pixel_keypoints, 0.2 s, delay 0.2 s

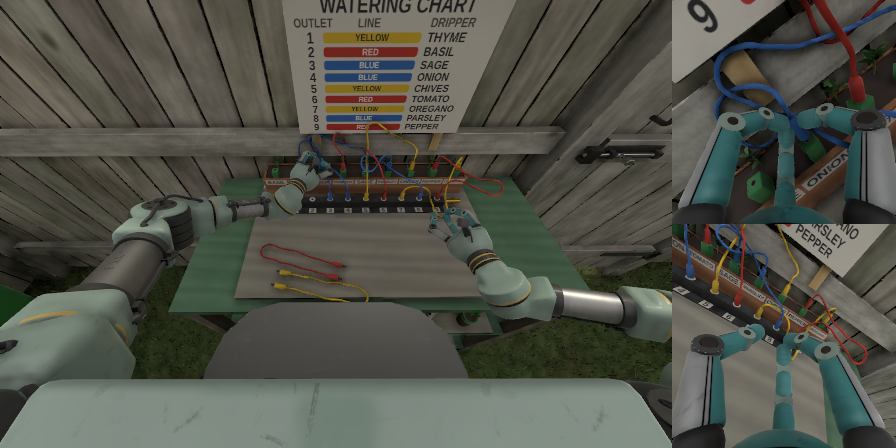R 300 -22 605, -10 -64 76, 99 -9 6, 17, tips 0 -34 147, 8 3 147, -6 3 146. L -65 -222 780, 33 -70 63, 94 29 -18, 7, tips 0 24 130, 6 2 132, -4 1 132. Base. Head 0 53. Camera 633, 0 -60 -80

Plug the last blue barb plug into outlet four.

R634534501603487501614486501t500500500i499501500m501500499 L466436508486409506475404509t500487493i474510473m524511474 B500500500 E500500
